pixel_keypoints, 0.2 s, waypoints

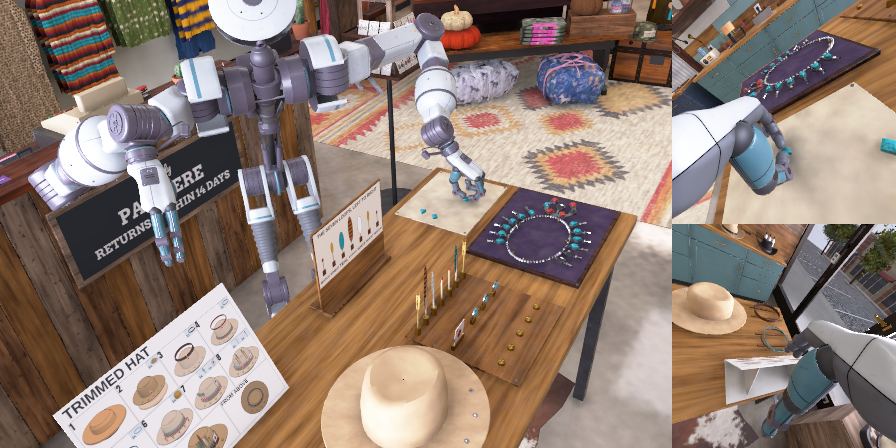R -348 27 1231, 10 82 56, 27 52 -81, 119, tips 21 -14 152, 30 130 154, 6 130 155. L 444 -85 1932, 11 82 56, -85 -21 48, 0, tips 24 -44 133, 28 -70 136, 9 -54 87. Base. Camera 1067, -10 -82 -56

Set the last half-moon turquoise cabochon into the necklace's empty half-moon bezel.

R323446500t500500500 L637405489633452489639454489t500498499i500502499m500500498 B500500500
